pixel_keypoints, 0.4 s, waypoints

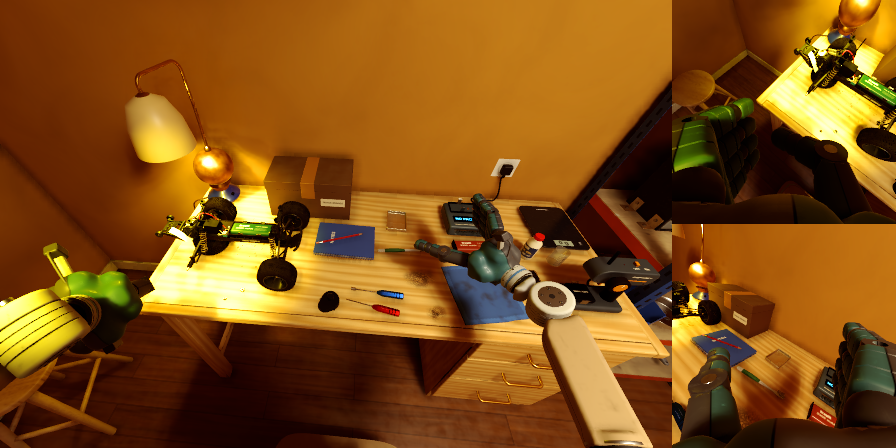R 312 13 734, -40 -55 73, 86 -49 10, 156, tips 0 -96 181, 43 93 184, 14 93 184, -14 93 184, -43 93 184. L -434 149 565, -33 10 94, 83 -45 34, 23, tips 0 -4 170, 43 -52 184, 14 -52 184, -14 -52 184, -43 -52 184. Camera 756, 0 -70 -71

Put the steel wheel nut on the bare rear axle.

R651550501588530501641482500 L284645604316619582299632589t500500500i500500500m500500500r500500500l500500500
